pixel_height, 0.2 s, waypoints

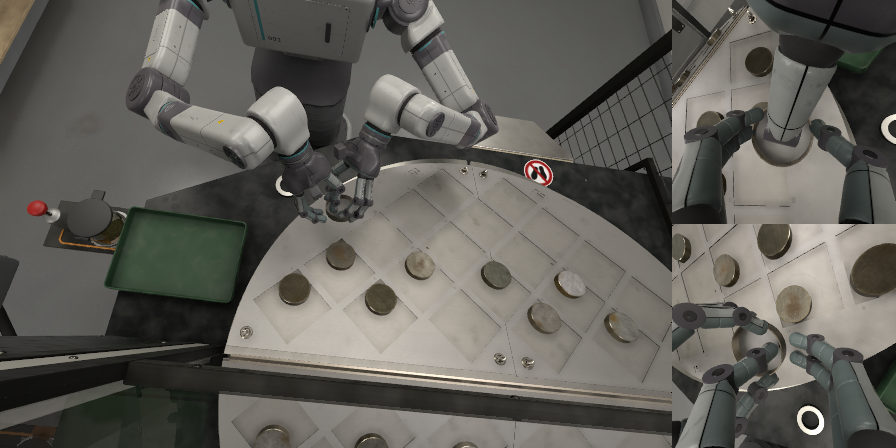R 50 665 250, 41 84 -35, -86 22 -47, 12, tips 0 -15 145, 12 14 146, -12 14 146. L 77 666 265, -36 69 -63, -50 43 75, 55, tips 0 37 145, 12 -30 146, -12 -40 146. Camera 880, 10 94 31, 99 -11 0

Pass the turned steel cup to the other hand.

R325210214499500499501t500499501i500501501m500501501 L338204214499499501485t500482497i500509497m500519497
